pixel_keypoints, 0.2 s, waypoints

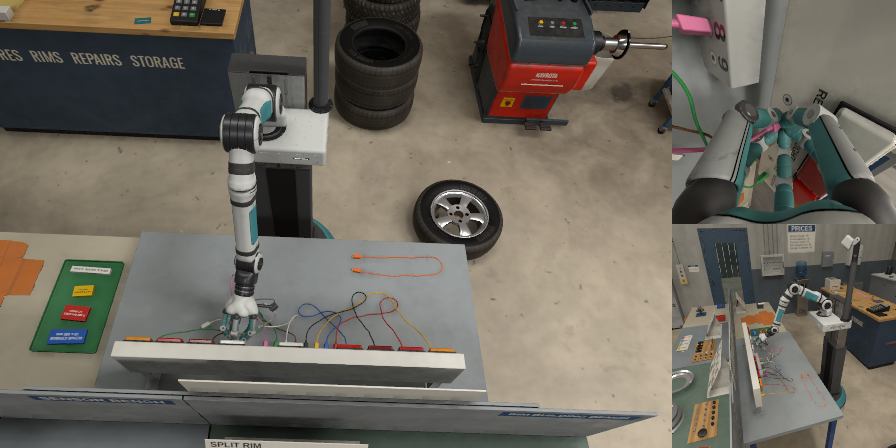R -308 362 1392, -17 98 9, -64 -4 -77, 5, tips 0 -16 145, 7 -6 141, 5 4 140, -5 8 141, -15 2 144. Base. Camera 2393, 4 -54 -84

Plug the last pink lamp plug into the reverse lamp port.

R407617502403672499399673504t500517489i487508490m492491491r508488490l524490486 B500500500
